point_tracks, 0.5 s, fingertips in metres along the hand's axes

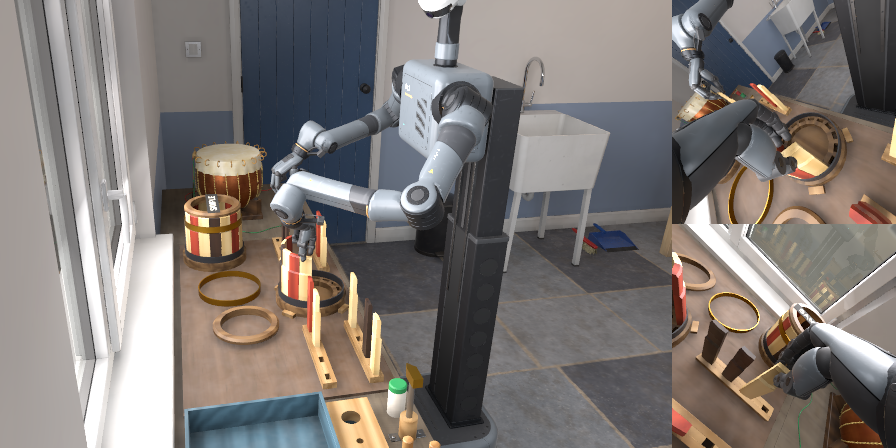R -172 -105 2093, -3 92 40, -92 13 -37, 6, tips 17 35 123, 25 58 124, 6 57 124, -14 42 57. L -86 82 1748, -1 91 41, -24 40 -89, 26, tips 17 -25 123, 25 -68 125, 6 -68 125, -13 -40 67. Base. Camera 980, 3 -92 -40
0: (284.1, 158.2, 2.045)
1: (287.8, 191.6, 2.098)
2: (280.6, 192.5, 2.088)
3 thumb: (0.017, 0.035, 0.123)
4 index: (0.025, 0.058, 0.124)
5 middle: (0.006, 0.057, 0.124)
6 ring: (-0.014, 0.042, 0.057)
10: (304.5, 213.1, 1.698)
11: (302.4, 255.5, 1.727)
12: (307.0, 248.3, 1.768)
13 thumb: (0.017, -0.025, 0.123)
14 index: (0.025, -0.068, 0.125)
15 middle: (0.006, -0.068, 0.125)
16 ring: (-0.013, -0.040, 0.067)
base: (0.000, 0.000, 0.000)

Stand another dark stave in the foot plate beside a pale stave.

0: (299.4, 164.6, 1.986)
1: (300.5, 198.4, 2.041)
2: (297.5, 200.3, 2.025)
3 thumb: (0.022, 0.070, 0.105)
4 index: (0.024, 0.040, 0.116)
5 middle: (0.006, 0.039, 0.115)
6 ring: (-0.013, 0.041, 0.057)
10: (316.2, 212.7, 1.651)
11: (316.8, 256.4, 1.680)
12: (314.7, 248.8, 1.722)
13 thumb: (0.016, -0.025, 0.123)
14 index: (0.026, -0.068, 0.125)
16 ring: (-0.013, -0.040, 0.066)
